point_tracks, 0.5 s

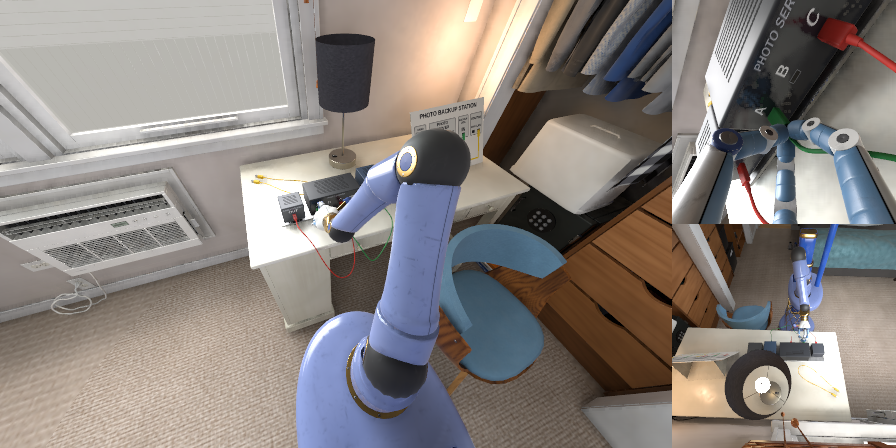R -57 -39 839, -28 -21 94, 21 94 28, 1, tips 0 -4 142, 9 7 146, -8 7 145. Base. Camera 655, 0 -66 -75
0: (328.0, 218.8, 0.727)
1: (319.2, 209.8, 0.836)
2: (320.5, 215.3, 0.842)
3: (0.000, -0.004, 0.142)
4: (0.009, 0.007, 0.146)
5: (-0.008, 0.007, 0.145)
base: (0.000, 0.000, 0.000)

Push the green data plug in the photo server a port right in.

0: (328.2, 219.5, 0.727)
1: (319.4, 210.4, 0.836)
2: (320.6, 215.5, 0.842)
3: (0.000, -0.004, 0.143)
4: (0.000, 0.000, 0.140)
5: (0.000, 0.000, 0.140)
base: (0.001, 0.000, 0.000)
